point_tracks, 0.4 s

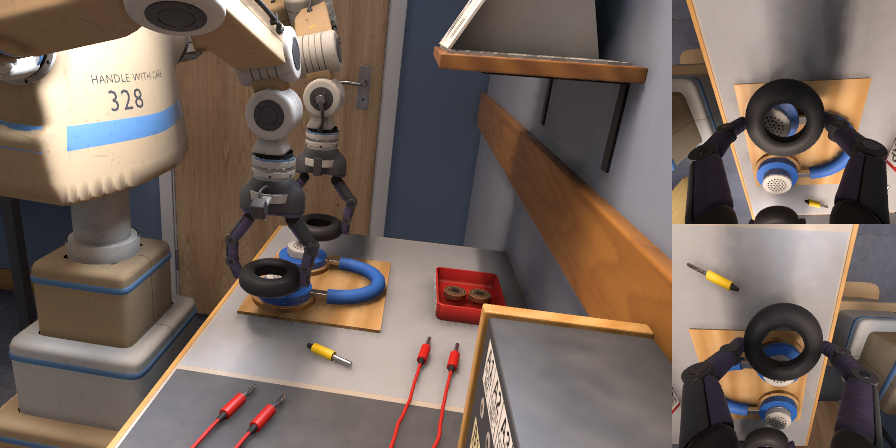R -97 72 788, -7 94 33, -98 -12 13, 85, tips 0 -52 146, 0 49 147. L -34 0 1005, -6 94 34, 98 11 -13, 85, tips 0 52 146, 0 -50 147. Base. Camera 419, 6 -94 -34
0: (271.7, 194.0, 0.748)
1: (303.9, 276.3, 0.782)
2: (235.4, 267.2, 0.795)
3: (0.000, -0.052, 0.146)
4: (0.000, 0.049, 0.147)
10: (320.2, 160.7, 0.963)
11: (344.5, 226.0, 0.998)
12: (289.8, 219.7, 1.012)
13: (0.000, 0.052, 0.146)
14: (0.000, -0.050, 0.147)
base: (0.000, 0.000, 0.000)

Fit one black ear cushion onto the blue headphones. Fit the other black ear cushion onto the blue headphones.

0: (286.9, 188.2, 0.818)
1: (310.9, 263.1, 0.853)
2: (258.2, 256.4, 0.864)
3: (0.000, -0.025, 0.143)
4: (0.000, 0.011, 0.140)
10: (305.9, 167.6, 0.947)
11: (326.2, 233.5, 0.982)
12: (279.5, 227.8, 0.993)
13: (0.000, 0.025, 0.143)
14: (0.000, -0.011, 0.140)
